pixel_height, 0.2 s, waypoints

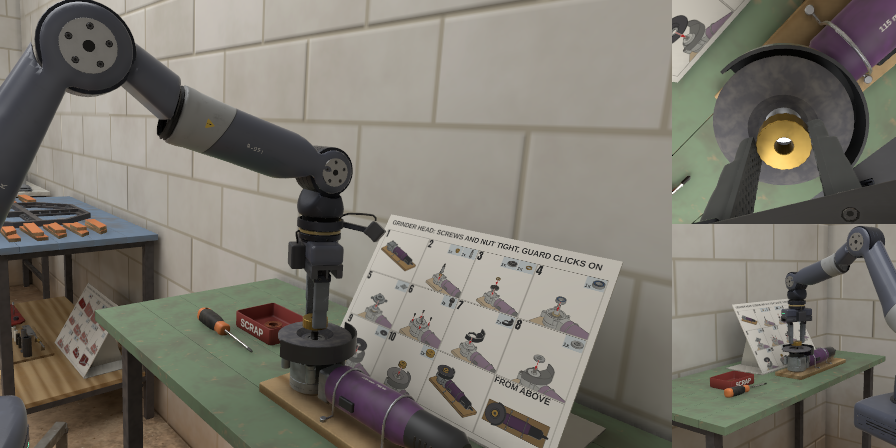R -15 276 751, 1 100 0, 26 0 -97, 38. Camera 411, 1 17 98, 100 -6 0

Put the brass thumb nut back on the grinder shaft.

R315316133500500500462
